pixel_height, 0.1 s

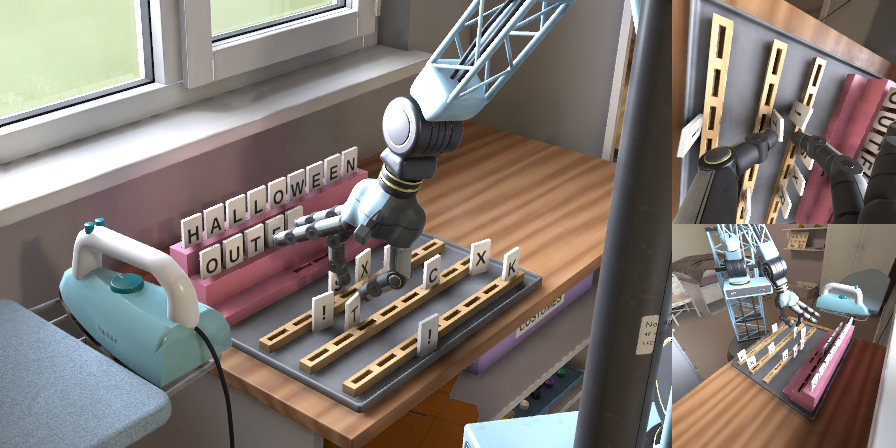R 46 726 1291, -29 95 15, -83 -32 45, 17, tips 0 -20 176, 30 127 155, 0 20 178, -30 127 155. Camera 823, 1 44 90, 100 -2 0

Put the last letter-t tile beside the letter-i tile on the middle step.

R357282092t500500500i500501499m500500500r500501499
